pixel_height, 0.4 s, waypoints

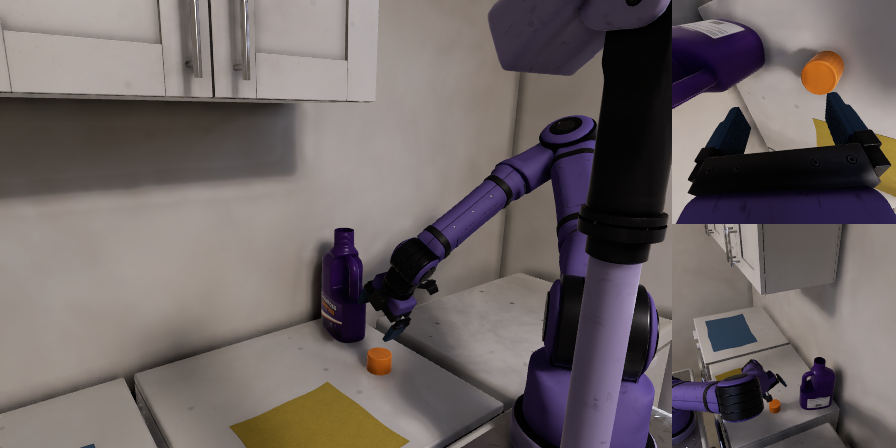R 103 453 965, -31 85 43, 51 53 -68, 94. Camera 584, 0 24 97, 100 -1 0

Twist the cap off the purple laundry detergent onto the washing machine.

done
